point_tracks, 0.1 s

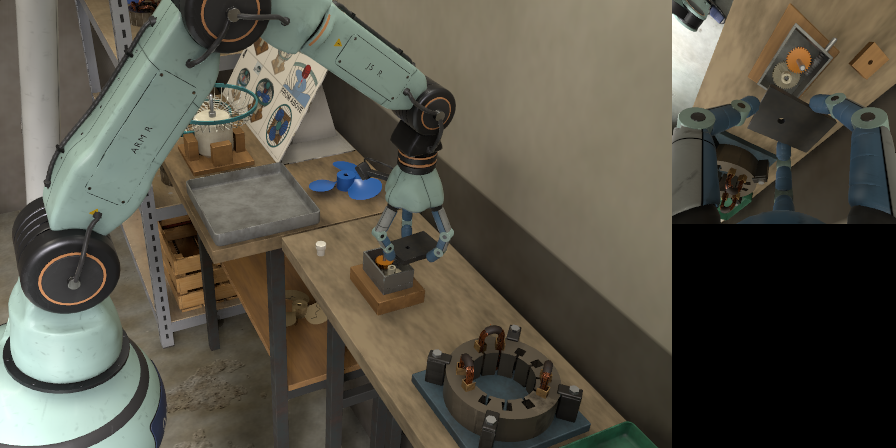R 119 36 1206, -2 83 55, 86 -26 43, 60, tips 0 -37 146, 34 19 146, -34 19 146. Base. Camera 1659, 2 -83 -55
0: (414.1, 181.4, 1.140)
1: (387.9, 252.1, 1.188)
2: (428.2, 238.5, 1.223)
3: (0.000, -0.037, 0.146)
4: (0.034, 0.019, 0.146)
5: (-0.034, 0.019, 0.146)
base: (0.000, 0.000, 0.000)

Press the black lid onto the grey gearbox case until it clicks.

0: (398.3, 170.3, 1.159)
1: (374.9, 237.4, 1.215)
2: (410.9, 230.2, 1.235)
3: (0.000, -0.030, 0.145)
4: (0.023, 0.014, 0.144)
5: (-0.023, 0.014, 0.143)
